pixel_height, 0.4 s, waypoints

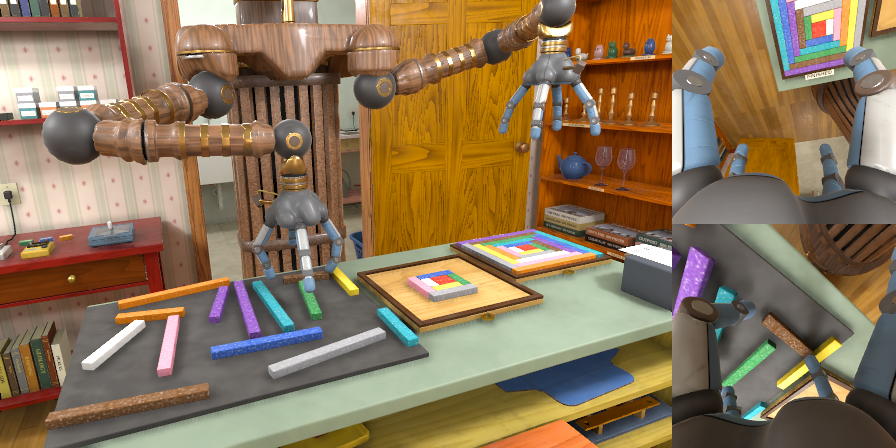R -95 379 982, 0 100 0, 98 0 20, 110, tips 0 -65 179, 146 0 157, 0 65 179, -146 0 157. L 533 121 1233, 0 100 0, -59 0 -81, 195, tips 0 110 179, 110 0 179, 0 -110 179, -110 0 179. Camera 418, -1 27 96, 100 4 0

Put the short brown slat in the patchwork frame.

R294268040500500500501t500500500i500500500m500500500r500500500 L546127297
